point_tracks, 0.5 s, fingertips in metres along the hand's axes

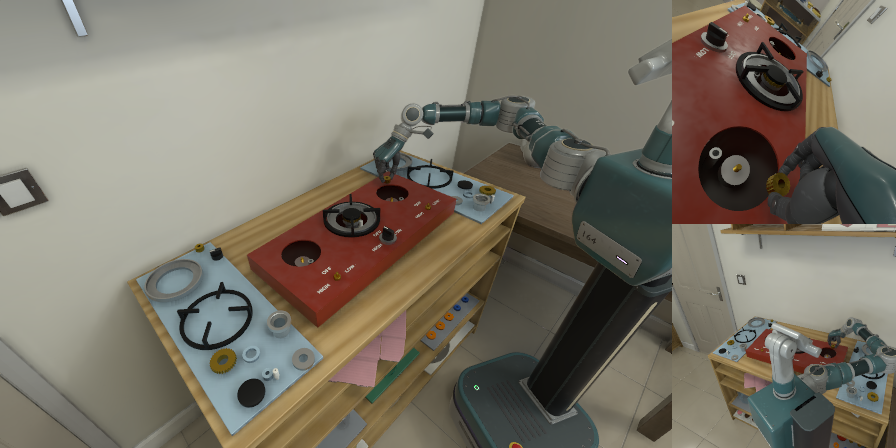R 181 -164 1190, 4 79 61, -84 35 -41, 10, tips 15 30 124, 15 65 125, 7 45 62, -10 42 56, -22 42 51. Base. Camera 1558, -4 -79 -61
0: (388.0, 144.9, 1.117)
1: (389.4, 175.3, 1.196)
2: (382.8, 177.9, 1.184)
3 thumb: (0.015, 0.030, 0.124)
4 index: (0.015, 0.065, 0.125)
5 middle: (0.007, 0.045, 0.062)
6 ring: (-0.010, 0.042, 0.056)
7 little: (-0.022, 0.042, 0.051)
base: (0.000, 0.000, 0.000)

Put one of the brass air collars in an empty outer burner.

0: (391.4, 156.0, 1.090)
1: (391.3, 186.7, 1.168)
2: (387.5, 188.9, 1.157)
3 thumb: (0.016, 0.045, 0.119)
4 index: (0.017, 0.050, 0.120)
6 ring: (-0.011, 0.042, 0.056)
